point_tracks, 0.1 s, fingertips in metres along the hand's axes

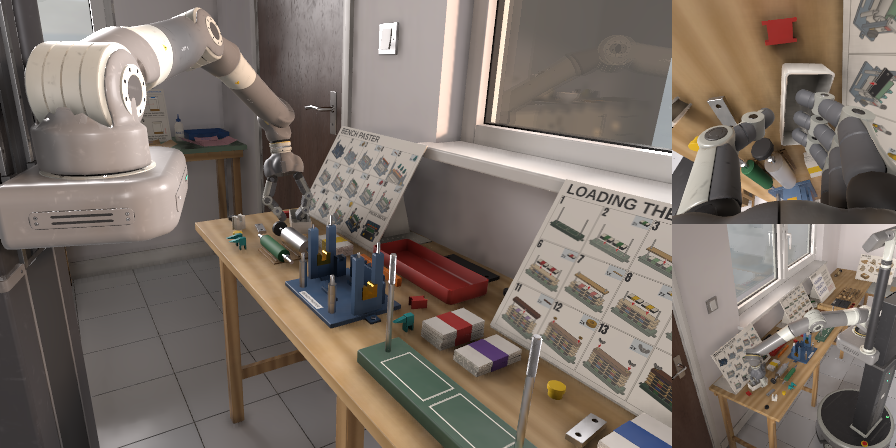R -132 -32 1393, 13 98 17, 98 -15 10, 26, tips 0 -26 176, 30 23 178, 0 24 178, -30 24 178. Base. Camera 463, 2 -95 -32
0: (283.3, 170.8, 1.373)
1: (281.6, 213.2, 1.391)
2: (297.3, 210.9, 1.395)
3 thumb: (0.000, -0.026, 0.176)
4 index: (0.030, 0.023, 0.178)
5 middle: (0.000, 0.024, 0.178)
6 ring: (-0.030, 0.024, 0.178)
base: (0.000, 0.000, 0.000)

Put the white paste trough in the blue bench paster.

0: (283.3, 173.1, 1.375)
1: (282.8, 215.3, 1.393)
2: (296.2, 213.3, 1.397)
3 thumb: (0.000, -0.021, 0.176)
4 index: (0.030, 0.019, 0.178)
5 middle: (0.000, 0.020, 0.178)
6 ring: (-0.030, 0.020, 0.178)
